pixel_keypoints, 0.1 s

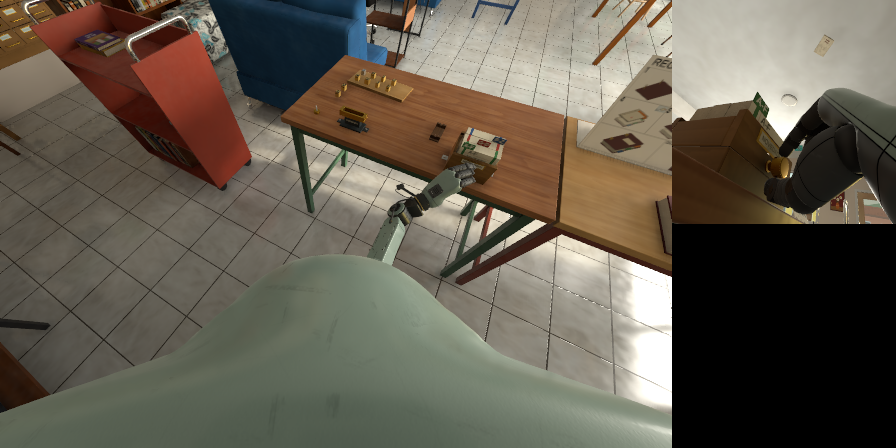R 445 -174 768, 89 -33 32, 18 -40 -90, 18, tips 20 30 148, 20 82 150, 8 52 89, -13 48 80. Base. Camera 631, 0 -49 -87

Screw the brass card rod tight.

R603437498625427495631420507t500504500i501496500m500500500r500500499 B500500500
